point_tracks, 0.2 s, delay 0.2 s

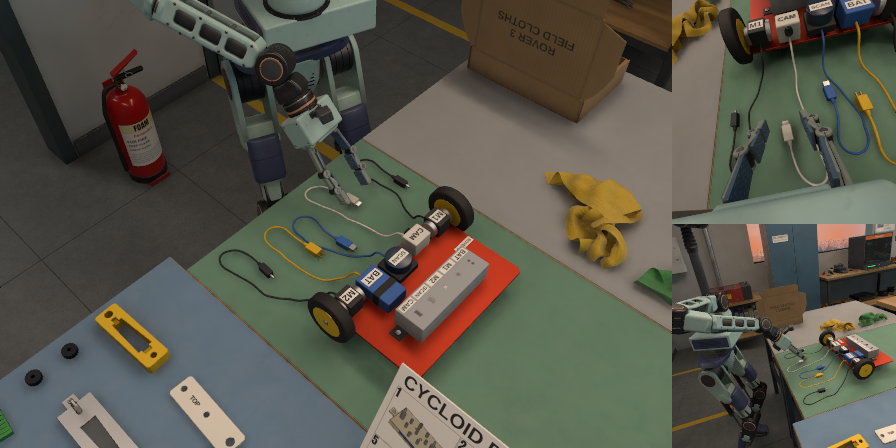R 31 -78 1337, 51 79 35, -61 62 -49, 56. Base. Camera 1029, -2 -64 -77
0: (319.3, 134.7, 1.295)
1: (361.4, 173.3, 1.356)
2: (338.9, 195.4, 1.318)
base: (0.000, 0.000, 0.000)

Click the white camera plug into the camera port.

0: (318.6, 135.0, 1.298)
1: (358.5, 175.6, 1.355)
2: (339.9, 193.7, 1.325)
